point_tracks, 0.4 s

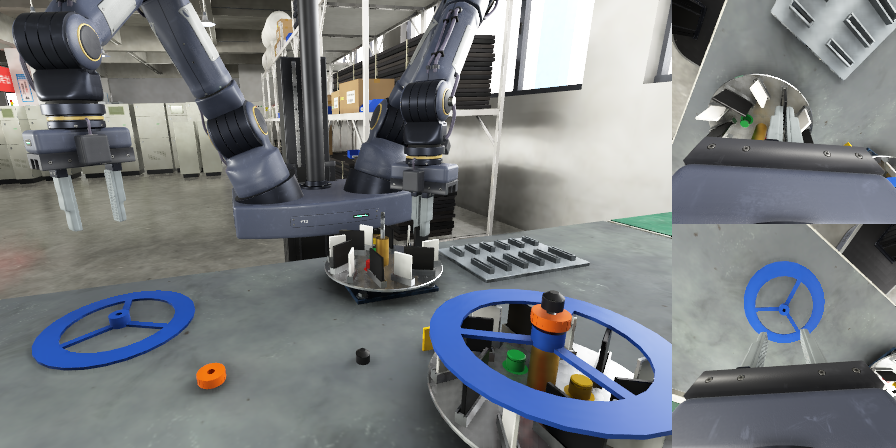R -337 -10 517, 3 96 28, 59 -24 77, 46. L 160 9 683, 3 96 28, 74 16 -65, 3. Base. Camera 296, -3 -96 -28
0: (77.6, 128.2, 0.483)
1: (69.5, 221.5, 0.491)
2: (121.1, 210.9, 0.542)
10: (422.8, 162.9, 0.650)
11: (426.0, 228.6, 0.675)
12: (415.1, 226.5, 0.690)
base: (0.000, 0.000, 0.000)

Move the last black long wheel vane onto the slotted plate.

0: (77.4, 128.3, 0.483)
1: (69.4, 221.6, 0.491)
2: (120.9, 210.9, 0.542)
10: (421.6, 167.8, 0.652)
11: (424.2, 233.0, 0.678)
12: (414.7, 231.1, 0.691)
